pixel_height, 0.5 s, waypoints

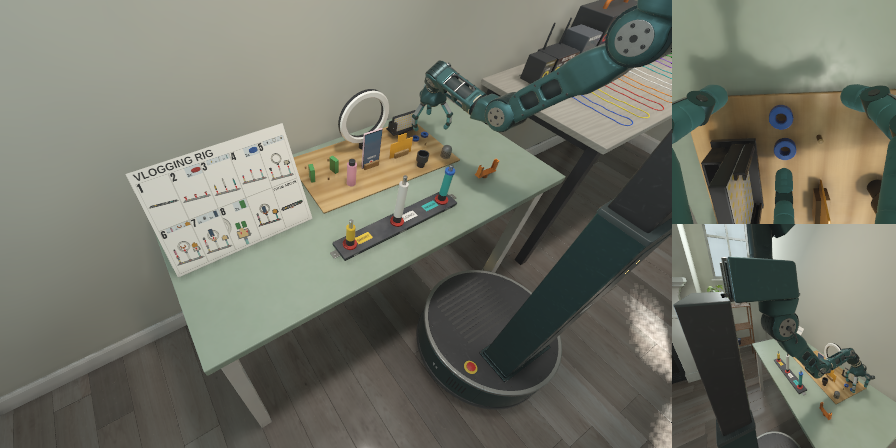R 357 774 1184, 12 99 6, -7 7 -100, 106, tips 0 -61 152, 53 31 152, -53 31 152. Base. Camera 846, 0 76 65, 100 0 0

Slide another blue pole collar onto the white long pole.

R428127040501499499499t500500500i500500500m500500500 B500500500
